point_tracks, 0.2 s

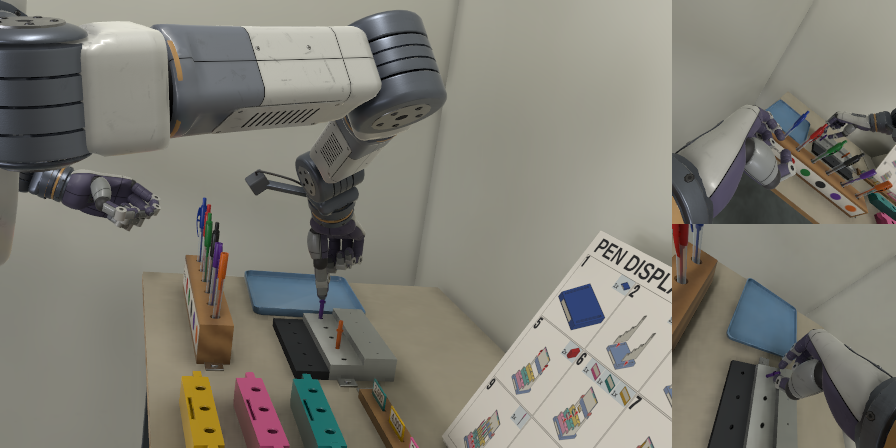R -18 94 1293, -4 97 23, 12 -22 97, 2, tips 15 34 124, 16 60 125, 6 43 74, -10 40 66, -21 39 59. L -297 -10 1359, 72 55 -43, -57 12 -81, 7, tips 18 -31 106, 18 -63 108, 6 -44 74, -10 -41 66, -22 -39 60. Camera 1245, 13 -96 -23
0: (325.6, 207.2, 1.266)
1: (321.6, 288.4, 1.283)
2: (323.6, 284.1, 1.304)
3: (0.015, 0.034, 0.124)
4: (0.016, 0.060, 0.125)
5: (0.006, 0.043, 0.074)
6: (-0.010, 0.040, 0.066)
7: (-0.021, 0.039, 0.059)
10: (98.4, 176.2, 1.410)
11: (138.2, 217.7, 1.348)
12: (151.1, 215.8, 1.370)
13: (0.018, -0.031, 0.106)
14: (0.018, -0.063, 0.108)
15: (0.006, -0.044, 0.074)
16: (-0.010, -0.041, 0.066)
17: (-0.022, -0.039, 0.060)

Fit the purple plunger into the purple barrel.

0: (324.9, 212.3, 1.268)
1: (320.8, 293.4, 1.284)
2: (322.8, 288.8, 1.306)
3: (0.015, 0.033, 0.124)
4: (0.015, 0.060, 0.125)
7: (-0.021, 0.039, 0.060)
10: (98.3, 176.1, 1.410)
11: (138.0, 217.6, 1.348)
12: (151.1, 215.7, 1.370)
13: (0.018, -0.031, 0.107)
17: (-0.021, -0.039, 0.060)
